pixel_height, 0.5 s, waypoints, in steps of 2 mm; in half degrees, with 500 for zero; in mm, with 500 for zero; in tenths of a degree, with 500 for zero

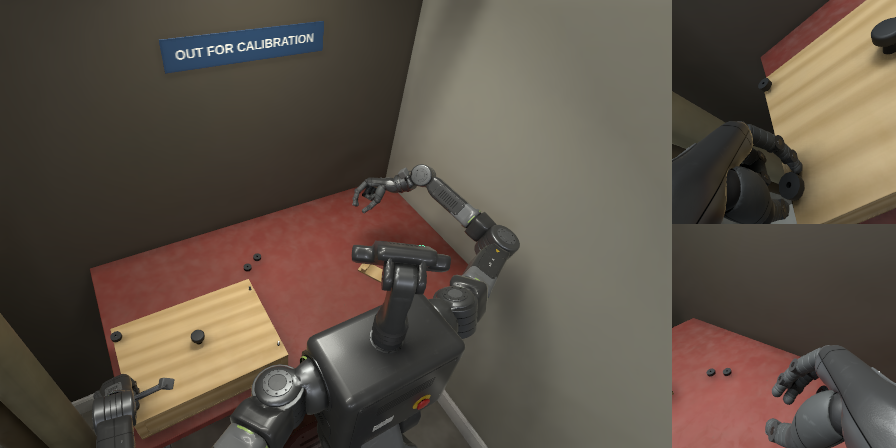R 163 933 1057, -51 76 -40, -70 -9 71, 22, tips 15 28 125, 24 66 125, 6 66 126, -10 41 66, -21 39 60. L -396 1063 439, 0 100 1, 56 1 -83, 8, tips -1 -30 124, 31 -61 126, 7 -45 69, -10 -42 62, -22 -41 55. Base. Camera 2026, 6 69 72, 100 -9 0

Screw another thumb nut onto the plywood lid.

R360205546500500500499t500500499i500500500m500500499r500500499l501500499 L131404482499500500498t517497498i485504498m500500498r500500500l500500500 B500500500
